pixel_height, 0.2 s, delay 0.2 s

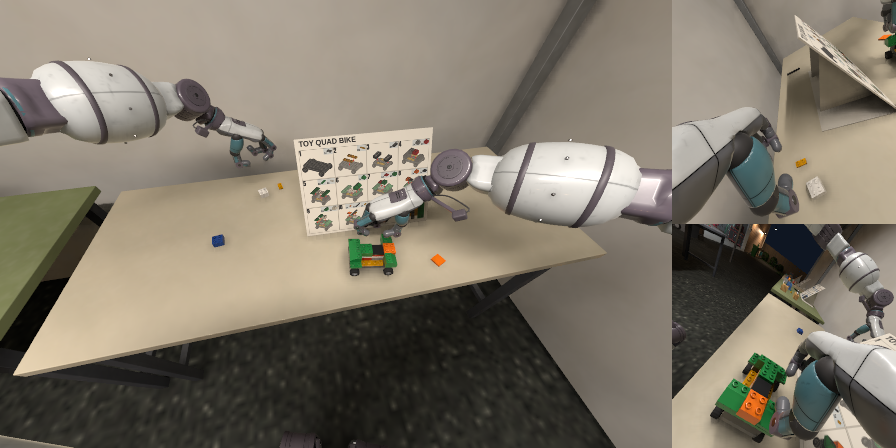R 112 513 380, -17 99 -1, -98 -17 -5, 23, tips 25 28 133, 25 88 135, 9 54 93. L -274 469 658, 0 100 1, -86 1 -51, 25, tips 24 -26 133, 25 -90 135, 9 -54 92. Base. Head 6 51. Camera 605, 0 77 63, 100 0 0

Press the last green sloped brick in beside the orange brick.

R374234089500500500499t500500500i500500500m500500499 L256162136t500500500i500500500m500500500 B500500500
